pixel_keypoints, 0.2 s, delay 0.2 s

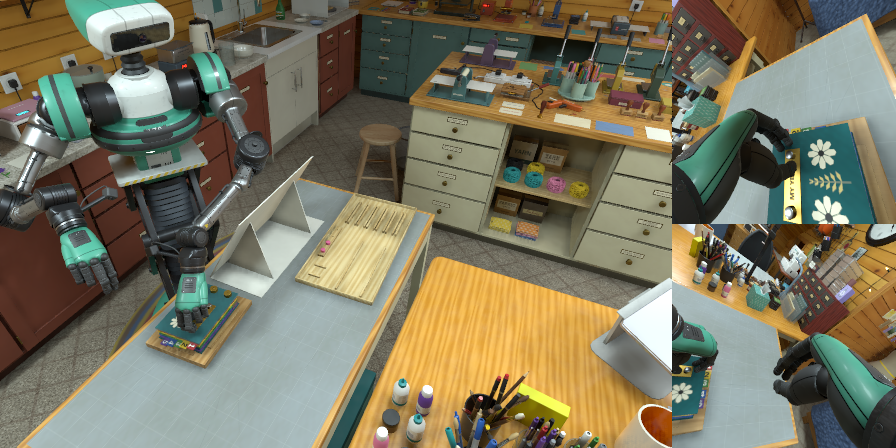R -502 135 957, 14 89 43, 64 25 -72, 4, tips 15 37 124, 23 56 126, 6 56 126, -10 40 66, -21 39 60. L -373 251 1122, -1 79 62, -4 -62 78, 20, tips 15 -29 124, 24 -65 125, 6 -65 125, -10 -40 66, -21 -39 60. Base. Camera 977, 1 -79 -61

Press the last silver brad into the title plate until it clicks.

R253518500t500500500i500499500m500499500r500500500l500500500 L347598504358638501355653506t500499500i500501500m500500500r500500500l500500500 B500500500
